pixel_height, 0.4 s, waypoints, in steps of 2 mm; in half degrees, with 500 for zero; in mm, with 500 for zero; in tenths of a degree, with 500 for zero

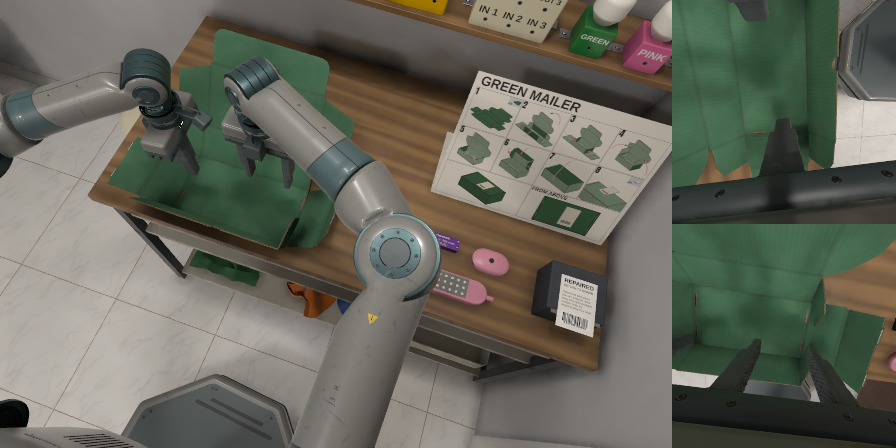R -97 774 453, 0 100 0, 95 0 -32, 70. L -269 816 491, 3 100 -4, -24 -3 -97, 0. Base. Camera 1659, 4 91 41, 100 -5 0

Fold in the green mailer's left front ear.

R271200382 L146174424471440475501 B500500500
